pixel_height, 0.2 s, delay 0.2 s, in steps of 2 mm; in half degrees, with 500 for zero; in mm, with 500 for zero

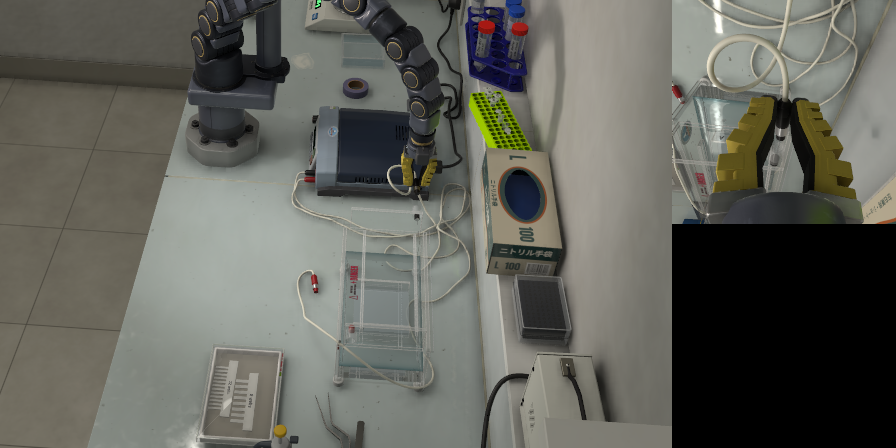R 201 1119 1268, 1 100 0, 100 -1 -1, 5. Camera 2105, 3 70 71, 100 -4 0

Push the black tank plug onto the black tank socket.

R417186486500505500495
